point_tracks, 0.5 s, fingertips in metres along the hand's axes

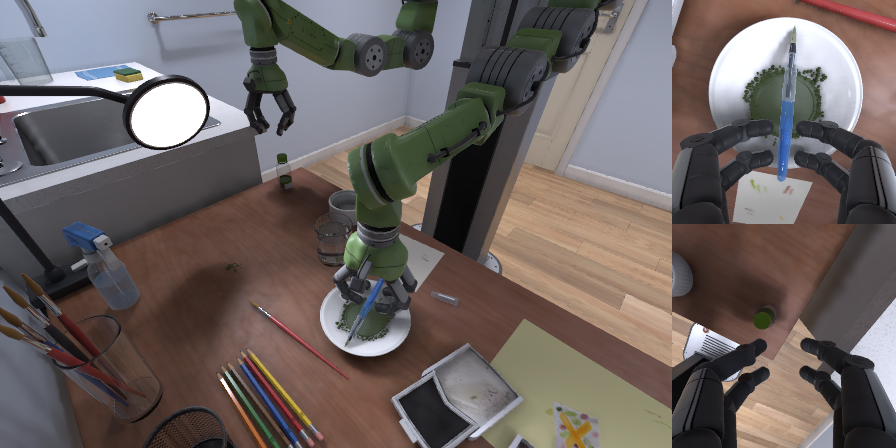R -163 -250 813, 0 79 62, -96 -16 21, 37, tips 19 -26 146, 18 26 146, -18 26 147, -18 -26 146. L 64 131 548, 2 78 63, -90 -26 35, 21, tips 18 19 130, 18 -18 130, -18 -19 130, -18 19 131. Camera 459, -1 -79 -62
0: (265.2, 75.9, 0.739)
1: (281.9, 127.0, 0.807)
2: (261.6, 124.9, 0.819)
3 thumb: (0.019, -0.026, 0.146)
4 index: (0.018, 0.026, 0.146)
5 middle: (-0.018, 0.026, 0.147)
6 ring: (-0.018, -0.026, 0.146)
10: (375.7, 248.3, 0.473)
11: (360.6, 294.7, 0.555)
12: (383.1, 302.8, 0.540)
13 thumb: (0.018, 0.019, 0.130)
14 index: (0.018, -0.018, 0.130)
15 middle: (-0.018, -0.019, 0.130)
16 ring: (-0.018, 0.019, 0.131)

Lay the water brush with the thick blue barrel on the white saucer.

0: (265.2, 75.9, 0.739)
1: (281.9, 127.0, 0.807)
2: (261.7, 125.0, 0.819)
10: (376.3, 242.4, 0.465)
11: (360.8, 290.2, 0.548)
12: (383.9, 298.5, 0.533)
16 ring: (-0.018, 0.020, 0.131)
